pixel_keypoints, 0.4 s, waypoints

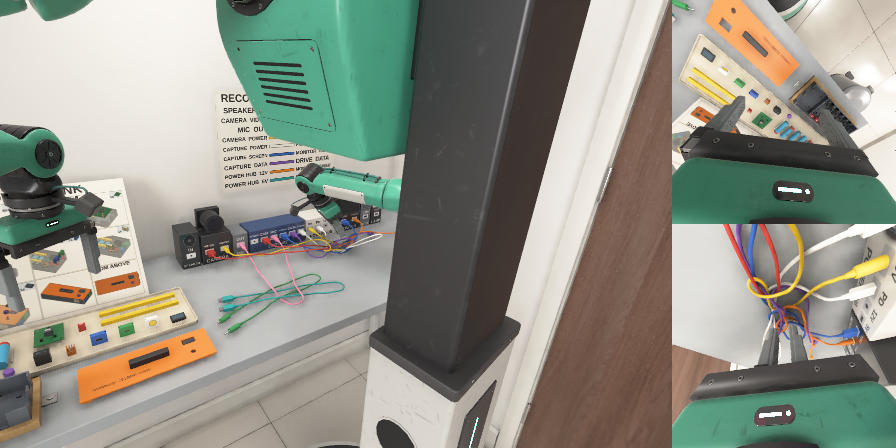R 13 24 1185, 41 74 53, -40 -38 84, 16. L -440 93 589, -5 92 39, -36 34 -87, 110. Base. Camera 548, 5 -92 -39

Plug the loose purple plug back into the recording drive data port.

R486478500503524505498517504 L204481500 B500500500
